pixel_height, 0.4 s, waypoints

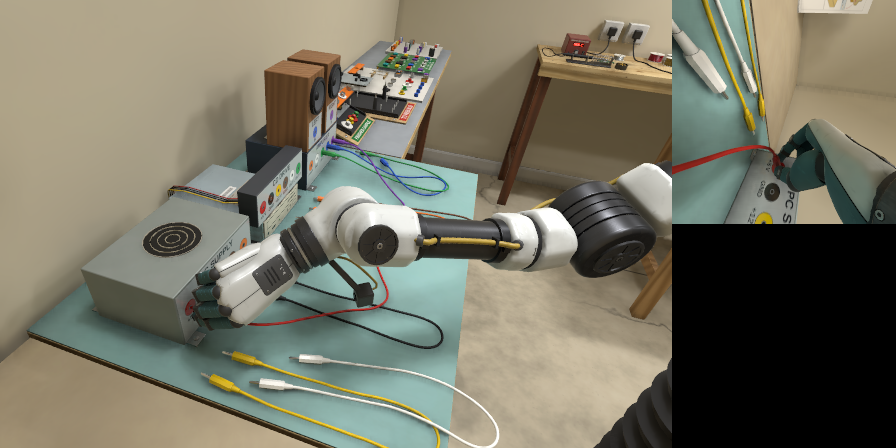R -145 407 362, -79 56 25, -34 -7 -94, 0, tips 13 37 124, 18 55 125, 7 45 63, -10 43 56, -22 42 51. Base. Camera 464, 4 59 81, 100 -6 0

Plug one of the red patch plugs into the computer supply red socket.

R200306056500500500500t507521492i501481492m500500501r501500500l500499501 B500500500
